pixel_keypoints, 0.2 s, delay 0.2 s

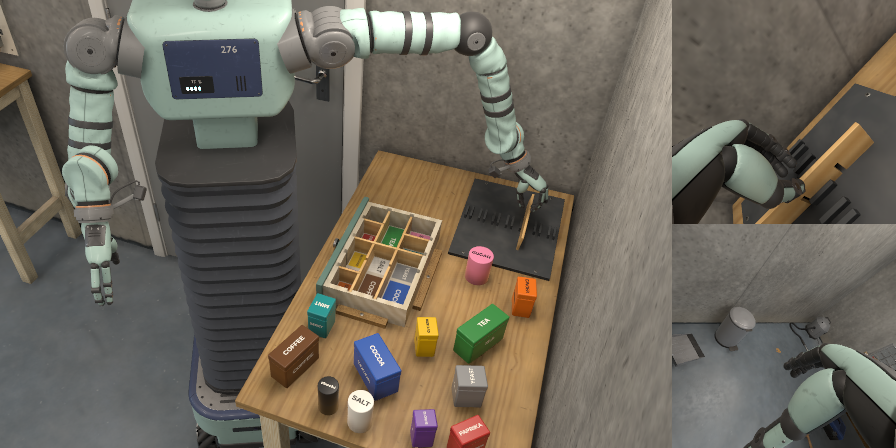R -413 102 1172, -1 74 68, 8 68 -73, 81, tips 13 -10 103, 18 89 104, 3 90 105. L 488 -46 1620, -1 74 67, -93 -26 27, 13, tips 13 -26 104, 17 -53 106, 3 -52 105. Base. Camera 1136, 1 -74 -68

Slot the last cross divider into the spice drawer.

R260510500281552500271612500 L700419504682471504698477503t500500500i500500500m500500500 B500500500
